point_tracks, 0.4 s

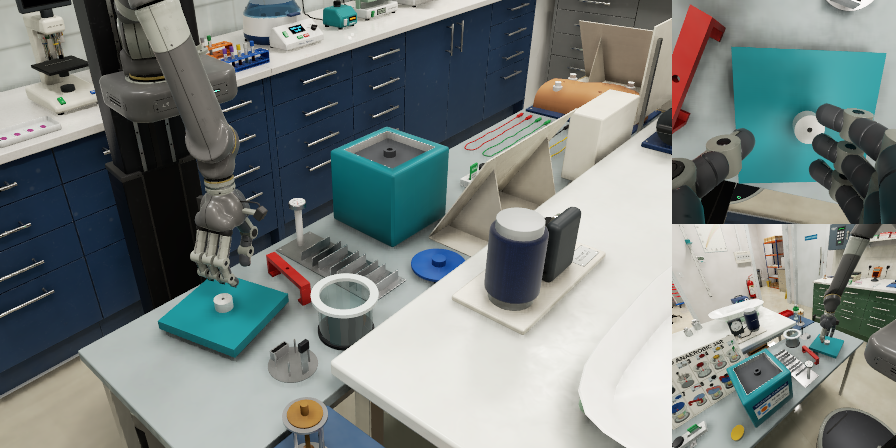R -219 89 1315, 7 90 44, -50 41 -77, 54, tips 0 -40 176, 30 38 178, 0 38 178, -30 38 178. Camera 868, -4 -86 -52
0: (223.8, 213.9, 1.263)
1: (242.6, 257.0, 1.343)
2: (220.9, 273.0, 1.287)
3: (0.000, -0.040, 0.176)
4: (0.030, 0.038, 0.178)
5: (0.000, 0.038, 0.178)
6: (-0.030, 0.038, 0.178)

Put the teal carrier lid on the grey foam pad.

0: (212.8, 229.2, 1.242)
1: (230.6, 269.4, 1.330)
2: (208.8, 287.6, 1.274)
